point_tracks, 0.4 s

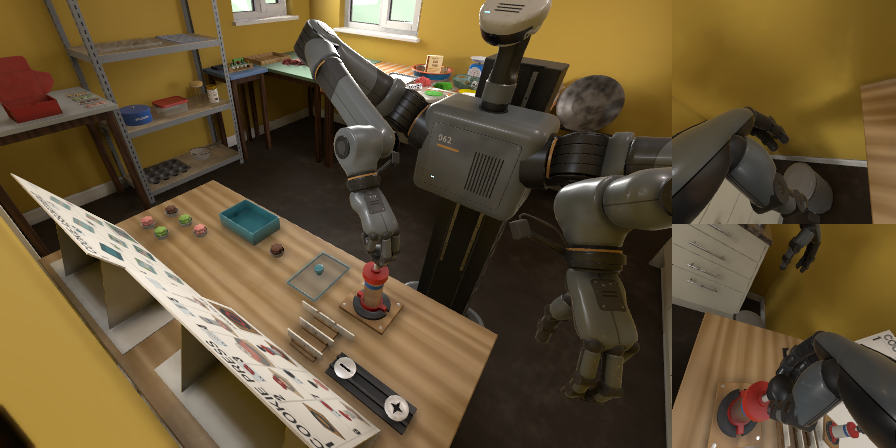R 89 57 673, -2 77 64, 37 60 -71, 29, tips 17 23 123, 26 69 125, 6 68 124, -13 42 57. L 316 193 453, -7 83 56, 1 -56 83, 69, tips 17 -4 124, 27 -89 125, 6 -89 125, -13 -40 67. Base. Camera 647, 2 -79 -62
0: (384.4, 204.2, 0.596)
1: (372.3, 242.6, 0.691)
2: (383.2, 258.1, 0.656)
3: (0.017, 0.023, 0.123)
4: (0.026, 0.069, 0.125)
5: (0.006, 0.068, 0.124)
6: (-0.013, 0.042, 0.057)
10: (605.0, 301.0, 0.386)
11: (542.5, 333.3, 0.490)
12: (578.7, 391.1, 0.416)
13: (0.017, -0.004, 0.124)
14: (0.027, -0.089, 0.125)
15: (0.006, -0.089, 0.125)
16: (-0.013, -0.040, 0.067)
base: (0.000, 0.000, 0.000)

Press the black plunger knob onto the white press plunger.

0: (384.1, 206.9, 0.600)
1: (373.6, 246.9, 0.689)
2: (381.2, 257.9, 0.665)
3: (0.019, 0.049, 0.116)
4: (0.025, 0.055, 0.121)
5: (0.006, 0.057, 0.120)
6: (-0.013, 0.041, 0.058)
10: (604.8, 300.8, 0.386)
11: (542.4, 333.2, 0.490)
12: (578.6, 390.9, 0.416)
13: (0.017, -0.003, 0.124)
14: (0.028, -0.090, 0.125)
15: (0.006, -0.090, 0.125)
16: (-0.013, -0.040, 0.066)
